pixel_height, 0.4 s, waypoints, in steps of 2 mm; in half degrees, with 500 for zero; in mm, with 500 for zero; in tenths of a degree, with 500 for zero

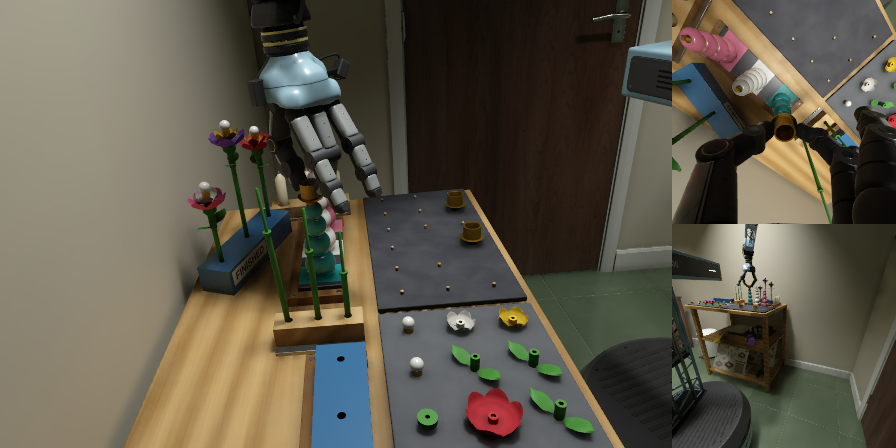R -66 268 672, 4 100 -4, 66 -5 -75, 24, tips 0 -24 176, 30 100 175, 0 24 178, -30 103 173. Base. Camera 1252, -4 46 89, 100 10 0

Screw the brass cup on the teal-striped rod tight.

R307178492500497500503t500499500i500500500m500501500r500496502 B500500500
